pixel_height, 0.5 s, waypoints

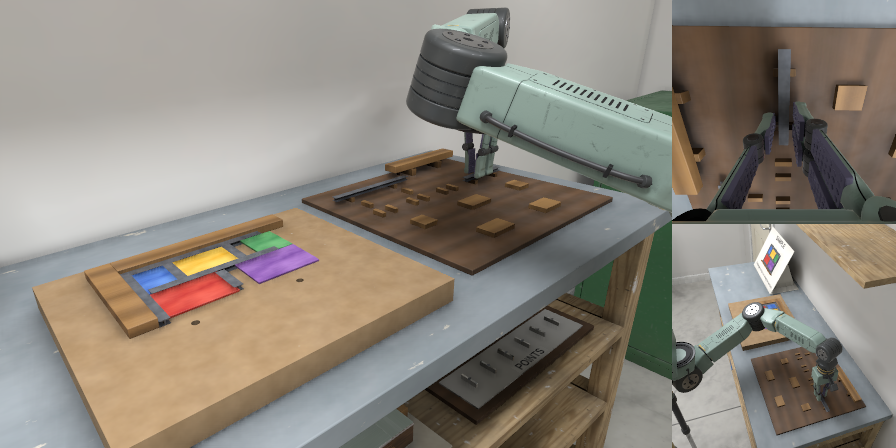R 264 271 923, 1 100 0, 63 0 -77, 20. Base. Camera 313, -1 39 92, 100 3 0

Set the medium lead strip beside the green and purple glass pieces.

R475167036500500500480 B500500500
